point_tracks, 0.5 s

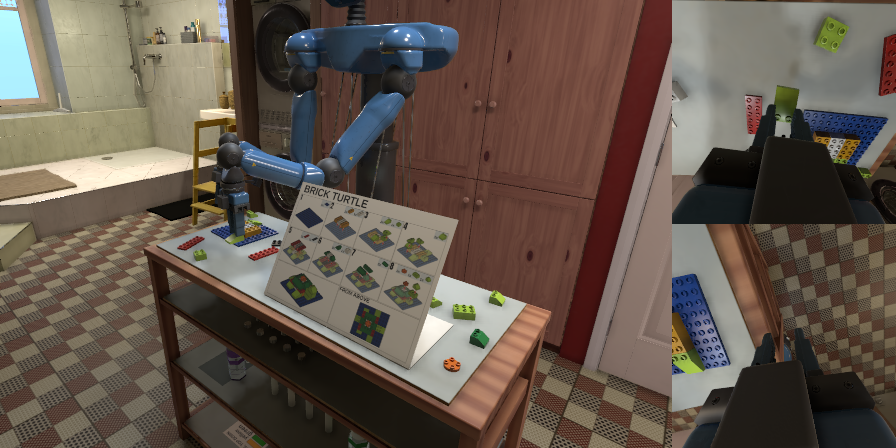R -432 -83 1557, -19 95 24, -70 -30 65, 30. L -297 19 1237, 0 93 36, -64 -27 72, 24. Base. Camera 554, 0 -93 -36
0: (224.6, 169.8, 1.528)
1: (224.2, 202.8, 1.541)
2: (217.2, 199.3, 1.573)
10: (232.6, 190.7, 1.194)
11: (232.7, 227.1, 1.253)
12: (239.6, 231.4, 1.221)
base: (0.000, 0.000, 0.000)

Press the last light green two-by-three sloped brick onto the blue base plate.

0: (224.6, 169.8, 1.528)
1: (224.2, 202.8, 1.541)
2: (217.3, 199.3, 1.573)
10: (224.4, 179.9, 1.310)
11: (225.2, 214.0, 1.366)
12: (230.5, 216.6, 1.343)
